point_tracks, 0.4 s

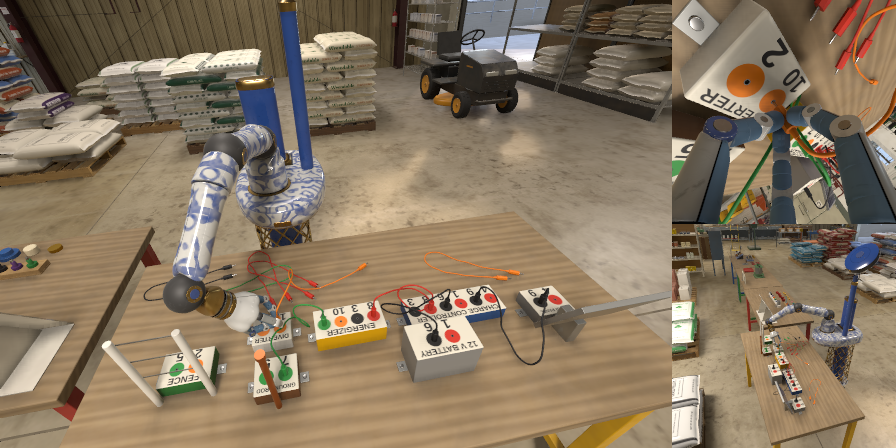R -153 244 758, 55 44 71, 64 -76 -2, 7, tips 0 -9 143, 12 5 145, -12 4 145. Base. Camera 714, -6 -80 -60
0: (237.0, 308.5, 0.672)
1: (270.7, 323.9, 0.758)
2: (277.6, 315.7, 0.758)
3: (0.000, -0.009, 0.143)
4: (0.012, 0.005, 0.145)
5: (-0.012, 0.004, 0.145)
base: (0.000, 0.000, 0.000)

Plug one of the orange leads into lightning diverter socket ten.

0: (237.6, 309.7, 0.675)
1: (271.9, 323.8, 0.761)
2: (277.0, 317.9, 0.760)
3: (0.000, -0.008, 0.143)
4: (0.001, 0.003, 0.140)
5: (-0.002, 0.003, 0.141)
